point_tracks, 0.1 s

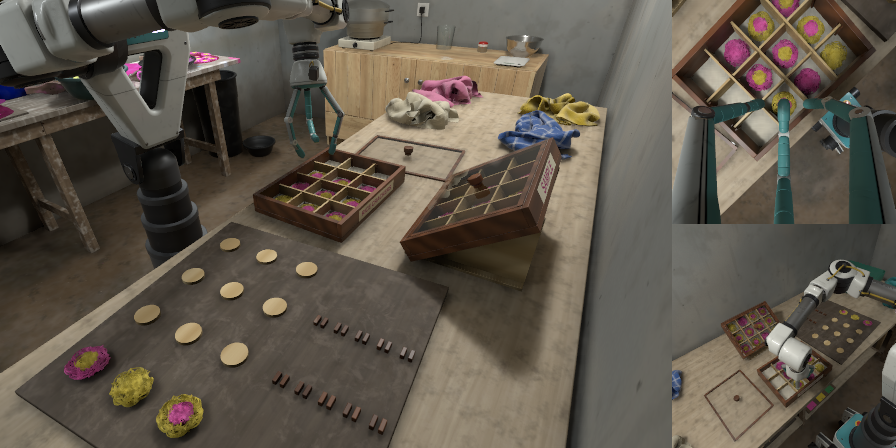R -50 -178 962, 8 95 30, -95 -1 30, 61, tips 0 -40 200, 34 20 199, 27 -15 166. Base. Camera 472, -1 -83 -56
0: (309.2, 97.5, 0.926)
1: (330.1, 148.7, 0.950)
2: (298.8, 150.1, 0.974)
3: (0.000, -0.040, 0.200)
4: (0.034, 0.020, 0.199)
5: (0.027, -0.015, 0.166)
base: (0.000, 0.000, 0.000)

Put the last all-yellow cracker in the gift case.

0: (308.3, 97.7, 0.922)
1: (329.4, 148.9, 0.946)
2: (298.0, 150.4, 0.971)
5: (0.027, -0.016, 0.166)
base: (-0.006, 0.007, 0.015)
